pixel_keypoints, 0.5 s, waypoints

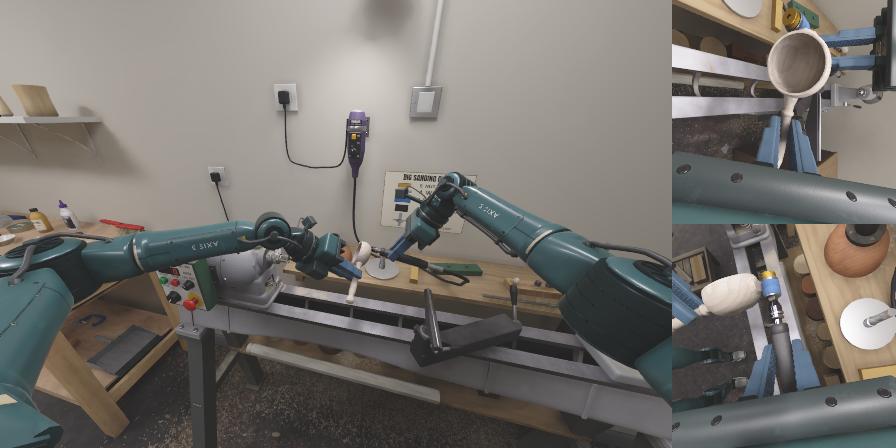R 149 75 577, -50 70 50, 30 -41 86, 20. L 40 114 508, 76 49 42, 63 -43 -65, 11. Base. Head 18 26. Camera 511, 0 -90 -43

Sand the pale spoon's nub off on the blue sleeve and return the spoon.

R589492499556545514557539484 L478513506520561492514566471 B500500500
